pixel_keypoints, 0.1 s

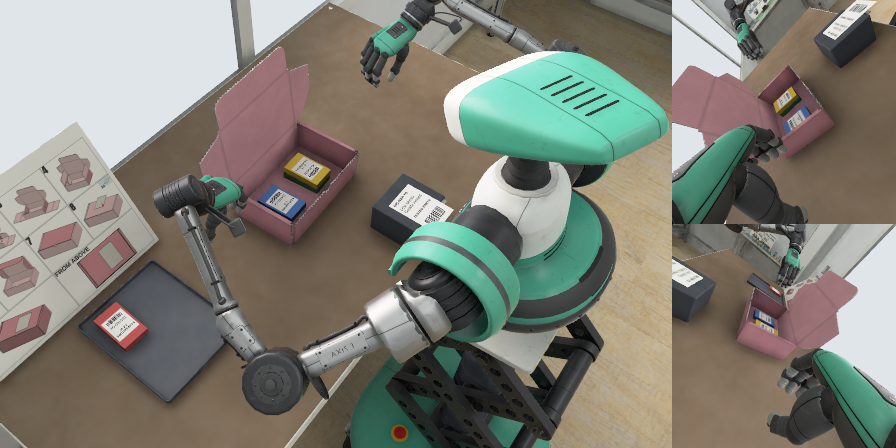R 112 -343 1556, -19 68 70, -77 34 -54, 33, tips 15 23 125, 21 71 125, 4 71 126, -13 71 122, -28 74 110. L -215 -4 1270, -15 54 83, -50 69 -53, 73, tips 15 -3 125, 21 -91 125, 4 -91 125, -12 -91 121, -27 -90 109. Base. Camera 1164, 3 -59 -80

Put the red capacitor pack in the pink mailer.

R559215500555278501537286499t500500500l500500500 L363475482347554482378499485t500500500i500500500m500500500r500500500l499496499 B500500500
